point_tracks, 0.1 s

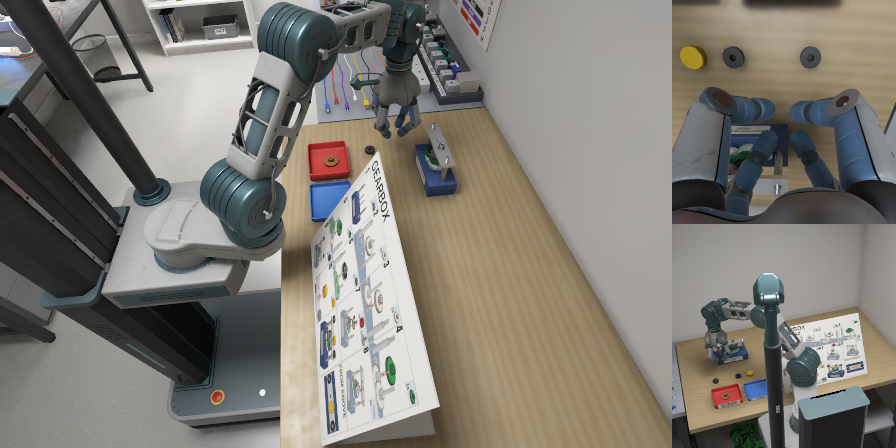R 149 -250 922, 6 61 79, 65 -63 43, 29, tips 0 -26 156, 22 0 155, 0 23 155, -23 0 154. Base. Camera 1553, -5 -60 -80
0: (396.1, 84.4, 0.826)
1: (386.9, 131.7, 0.911)
2: (397.9, 121.9, 0.932)
3: (0.000, -0.026, 0.156)
4: (0.022, 0.000, 0.155)
5: (0.000, 0.023, 0.155)
6: (-0.023, 0.000, 0.154)
base: (0.000, 0.000, 0.000)

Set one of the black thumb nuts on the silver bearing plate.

0: (380.6, 92.5, 0.865)
1: (371.9, 138.0, 0.948)
2: (384.8, 126.7, 0.973)
3: (0.000, -0.029, 0.158)
4: (0.029, 0.000, 0.158)
5: (0.000, 0.029, 0.157)
6: (-0.029, 0.000, 0.157)
